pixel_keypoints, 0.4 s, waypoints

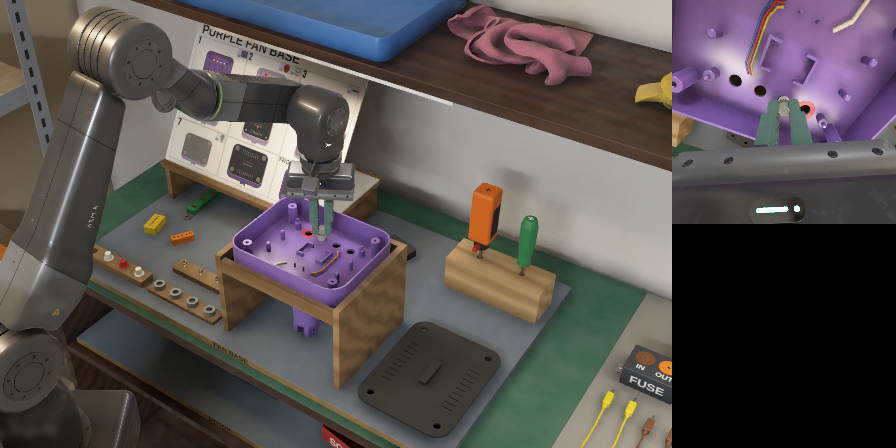R -25 4 1517, 0 80 61, -100 -5 7, 10. Camera 1908, -1 -79 -61

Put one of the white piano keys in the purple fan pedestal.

R484424504491510504479509504
